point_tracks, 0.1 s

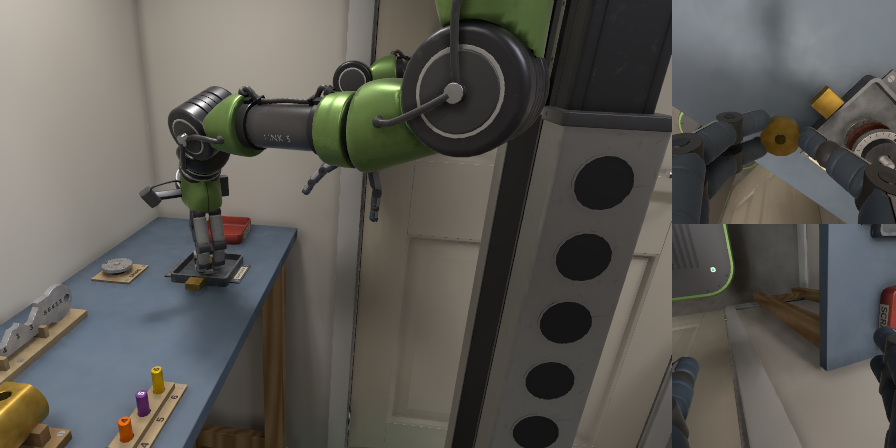R 12 -48 891, -39 85 36, -92 -39 -5, 126, tips 0 -75 146, 12 74 147, -12 74 147. L -210 54 698, -4 93 36, -50 -33 80, 20, tips 0 18 145, 12 -19 146, -12 -19 146. Base. Camera 385, 4 -93 -36
0: (364.7, 146.2, 0.848)
1: (373.2, 213.6, 0.895)
2: (308.0, 185.4, 0.887)
3: (0.000, -0.075, 0.146)
4: (0.012, 0.074, 0.147)
5: (-0.012, 0.074, 0.147)
10: (199.1, 184.9, 0.654)
11: (201.2, 252.0, 0.714)
12: (207.7, 261.8, 0.682)
13: (0.000, 0.018, 0.145)
14: (0.012, -0.019, 0.146)
15: (-0.012, -0.019, 0.146)
base: (0.000, 0.000, 0.000)

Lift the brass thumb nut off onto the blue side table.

0: (364.6, 146.2, 0.848)
1: (373.1, 213.6, 0.895)
2: (307.9, 185.4, 0.887)
10: (200.4, 218.9, 0.634)
11: (203.7, 287.3, 0.687)
12: (207.8, 294.7, 0.666)
13: (0.000, 0.001, 0.138)
14: (0.012, -0.007, 0.142)
15: (-0.012, -0.006, 0.141)
